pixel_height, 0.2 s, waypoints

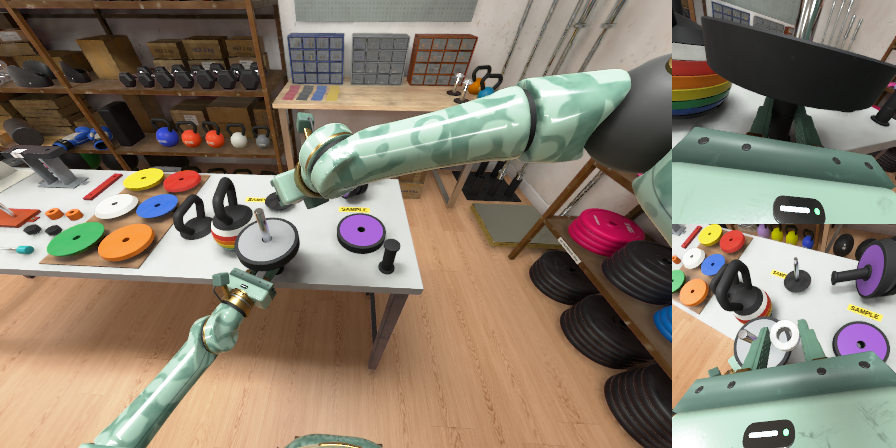R -88 294 393, -42 67 61, 82 -1 57, 39. L -164 494 372, 40 -1 92, 92 1 -40, 29. Base. Head 4 45. Camera 546, 0 71 71, 100 0 0

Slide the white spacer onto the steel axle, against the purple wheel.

R268197245500500500461 L272258049499500501472 B500499500
